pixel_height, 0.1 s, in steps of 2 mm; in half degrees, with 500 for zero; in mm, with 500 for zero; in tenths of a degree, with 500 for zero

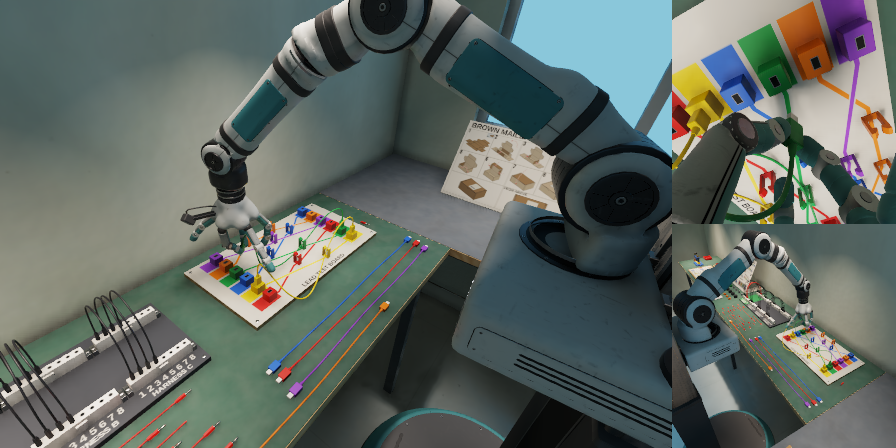R -199 513 675, 2 100 10, 43 -10 90, 39, tips 0 -6 145, 111 -36 130, 5 20 149, -33 46 147, -118 -38 124. Base. Camera 1367, 4 54 84, 100 -7 0

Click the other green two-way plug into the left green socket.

R238247427502531499485t500512492i501500499m495479490r501499500l500500500
